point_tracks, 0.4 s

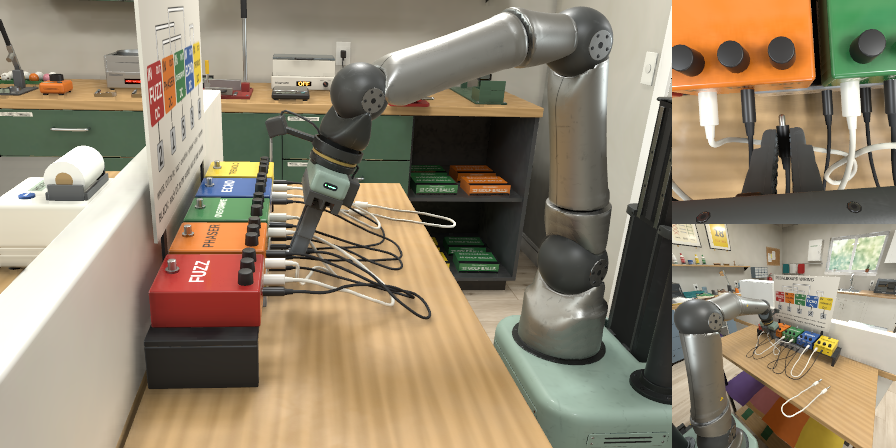R -51 27 843, -37 88 30, -8 -35 93, 10. Camera 409, 3 -94 -35
0: (329.9, 164.6, 0.807)
1: (299.0, 246.6, 0.829)
2: (298.4, 238.6, 0.857)

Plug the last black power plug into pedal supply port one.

0: (322.7, 194.3, 0.827)
1: (292.4, 272.1, 0.853)
2: (292.3, 266.2, 0.872)
